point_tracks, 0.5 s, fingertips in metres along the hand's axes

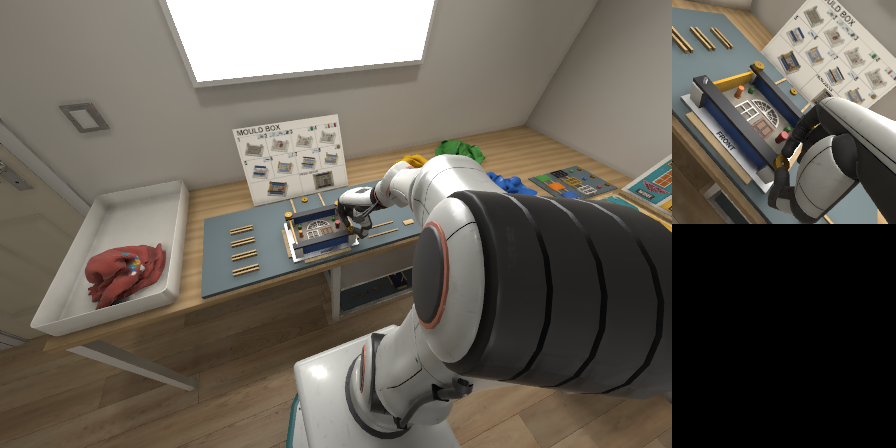R 54 18 780, 0 68 73, -60 -59 55, 7, tips 24 45 155, 26 85 157, 9 62 100, -14 58 89, -30 57 81. Base. Camera 669, 0 -68 -73
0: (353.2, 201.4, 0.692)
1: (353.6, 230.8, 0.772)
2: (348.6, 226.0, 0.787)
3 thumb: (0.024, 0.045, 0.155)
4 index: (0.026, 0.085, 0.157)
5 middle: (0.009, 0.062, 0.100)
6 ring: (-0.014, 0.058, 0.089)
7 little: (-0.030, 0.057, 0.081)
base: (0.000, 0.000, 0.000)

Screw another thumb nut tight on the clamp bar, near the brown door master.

0: (352.9, 202.2, 0.690)
1: (352.2, 231.2, 0.772)
2: (350.3, 226.8, 0.785)
3 thumb: (0.025, 0.049, 0.154)
4 index: (0.026, 0.081, 0.155)
7 little: (-0.030, 0.057, 0.080)
